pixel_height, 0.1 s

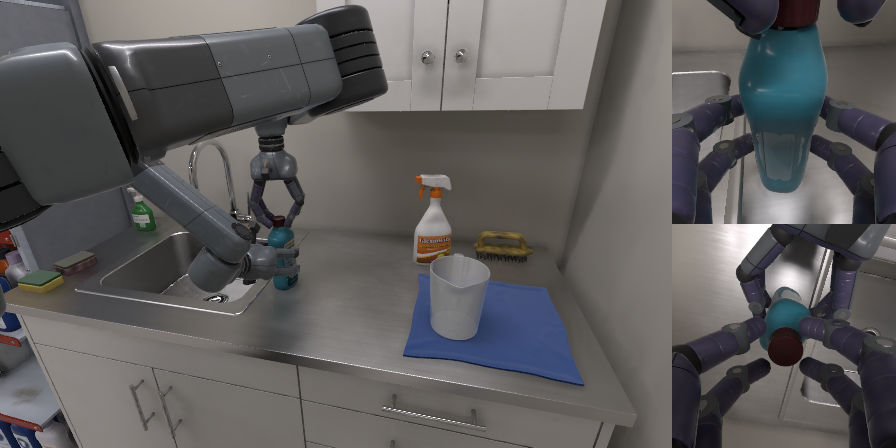R -159 351 865, 0 100 0, -100 0 4, 28, tips 23 -25 176, 22 23 175, -22 25 176, -22 -24 176. L -161 459 860, 37 38 85, 92 0 -40, 46, tips 22 33 175, 22 -33 175, -22 -35 175, -22 33 175. Camera 548, -2 40 92, 100 4 0

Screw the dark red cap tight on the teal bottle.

R279218196500501500508t500499500i500506500m500502500r500497501 L282255090500499500485t500476492i500535487m500536487r500466488
